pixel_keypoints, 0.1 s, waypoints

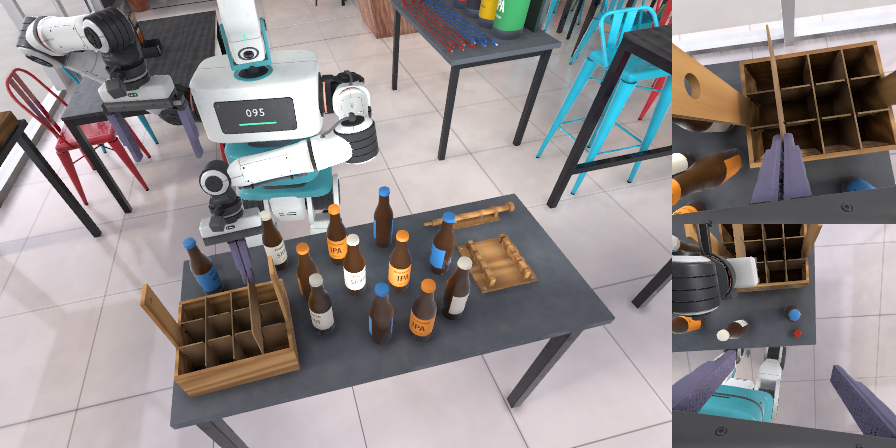R -374 -158 848, 7 68 73, -100 5 5, 128. L -210 127 916, 14 86 49, -97 22 -11, 2. Base. Camera 936, -7 -68 -73

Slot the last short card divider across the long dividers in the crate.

R309319500 L404531535414592533420590532 B500500500
